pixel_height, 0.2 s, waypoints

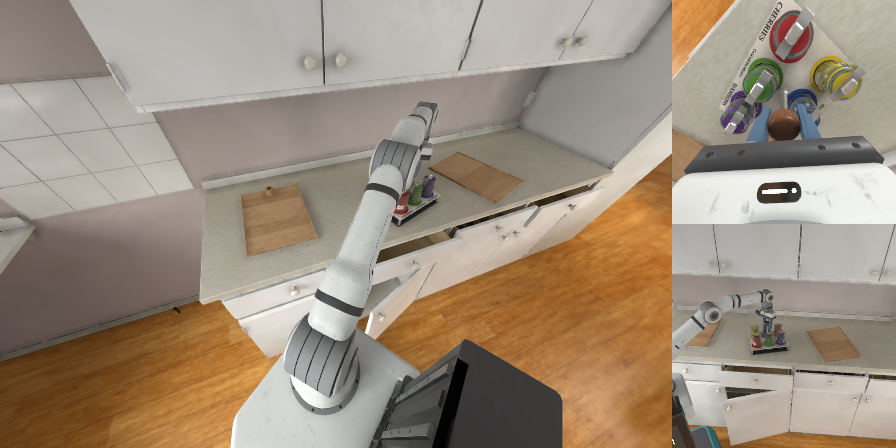R 292 502 767, 0 100 -1, -98 0 19, 37. Base. Head -55 46. Camera 655, 0 72 69, 100 0 0

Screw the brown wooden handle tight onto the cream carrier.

R408172152500501500489
